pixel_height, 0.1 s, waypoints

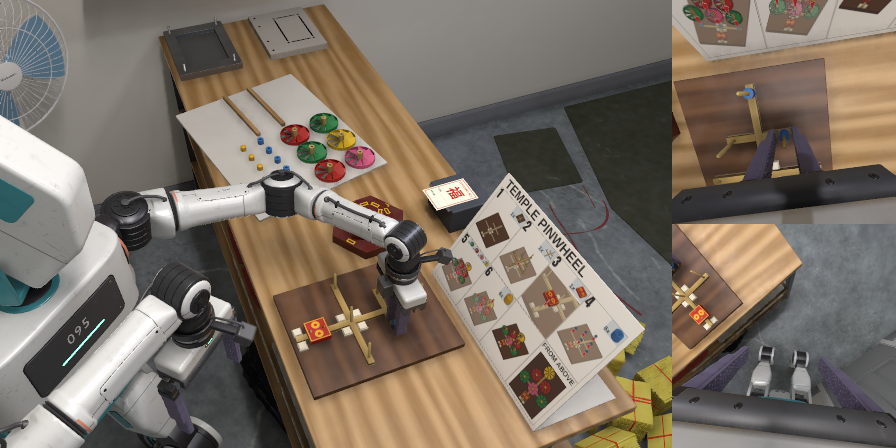R -206 924 511, 0 100 0, -44 0 -90, 128. L 122 1123 775, 0 100 0, 37 0 -93, 30. Base. Camera 1160, 0 73 69, 100 0 0

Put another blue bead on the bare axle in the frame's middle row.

R209387236 L396311077499499500500 B500500500
